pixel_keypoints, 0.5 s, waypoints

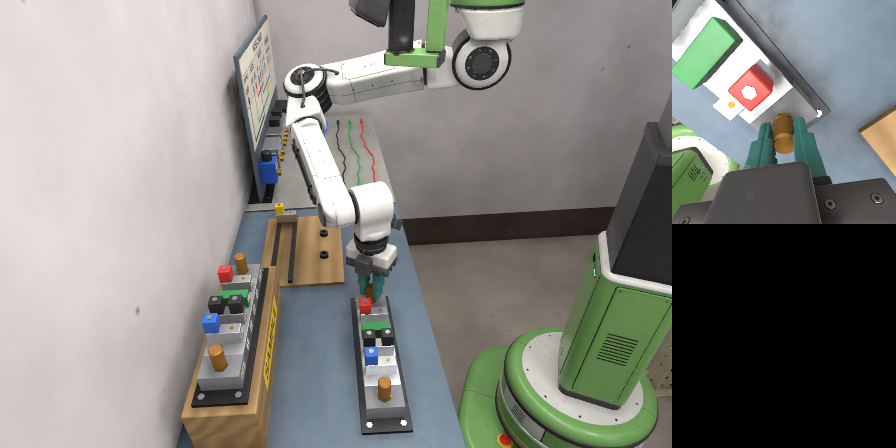R 78 145 917, 5 82 57, -87 -24 43, 22. Base. Camera 1576, -5 -82 -56

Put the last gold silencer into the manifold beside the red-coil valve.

R535534500537603501534594499 B500500500
